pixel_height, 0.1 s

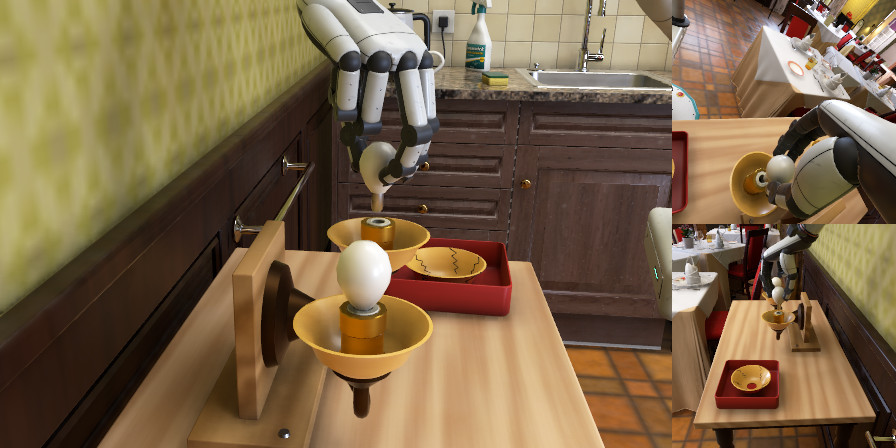R 48 182 734, -1 100 0, 64 1 -77, 35, tips 21 38 176, 34 94 178, 9 94 178, -14 60 79, -31 60 72. Camera 413, 0 33 94, 100 -1 0

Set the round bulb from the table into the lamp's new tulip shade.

R378161230500500500485t501522494i498488497m500489496r500500500l501500500
